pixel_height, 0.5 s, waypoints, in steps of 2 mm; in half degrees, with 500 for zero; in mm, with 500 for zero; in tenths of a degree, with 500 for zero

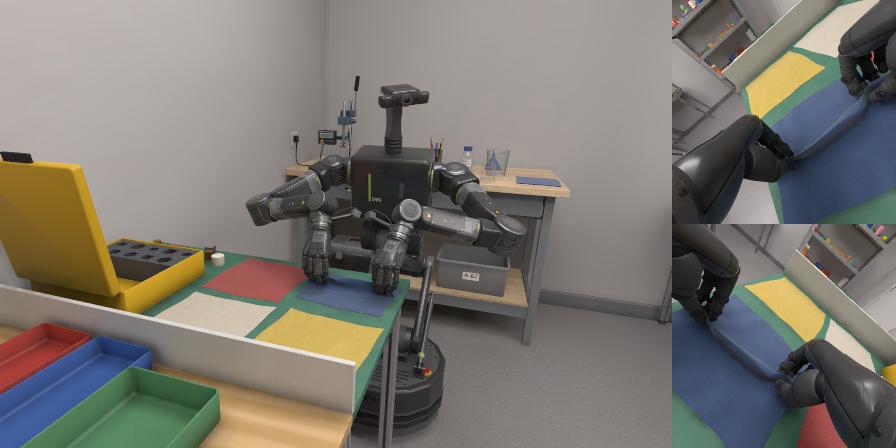R -23 498 1115, 7 100 -4, -17 -3 -98, 1, tips 16 44 122, 21 58 125, 5 60 124, -13 56 122, -27 57 109. L 127 497 1055, -8 100 1, 47 3 88, 0, tips 15 -37 125, 21 -52 126, 4 -52 126, -13 -47 121, -27 -49 109. Base. Camera 1307, 1 29 96, 100 -2 0

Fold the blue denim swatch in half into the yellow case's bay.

R324269417502500500499t501512495i500490497m500498499r500500500l500500500 L379278418500500500501t502475491i499514494m501507497r500499500l500500500 B500499500
